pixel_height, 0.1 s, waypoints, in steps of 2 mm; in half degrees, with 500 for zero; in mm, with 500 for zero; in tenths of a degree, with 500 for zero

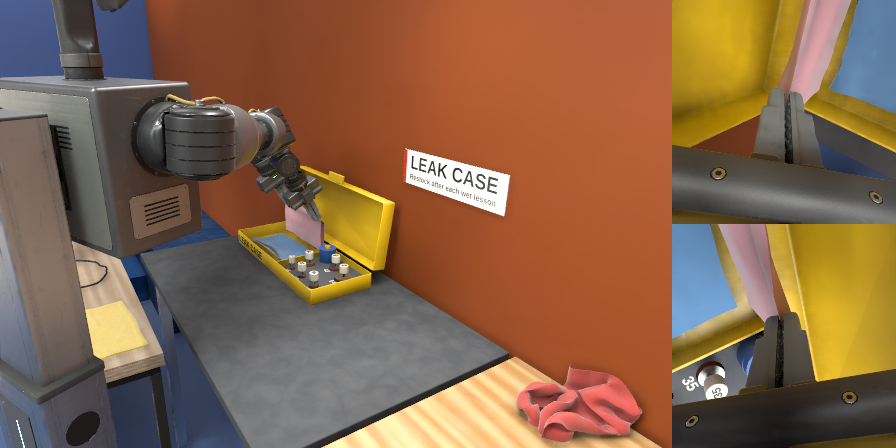R -59 483 1410, 41 88 25, 74 -48 46, 2. L -168 482 1587, 41 87 25, -74 49 -46, 2. Base. Camera 1427, 0 34 94, 100 -1 0

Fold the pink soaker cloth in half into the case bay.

R314220464500500500499 L285203464500500500498 B500500500
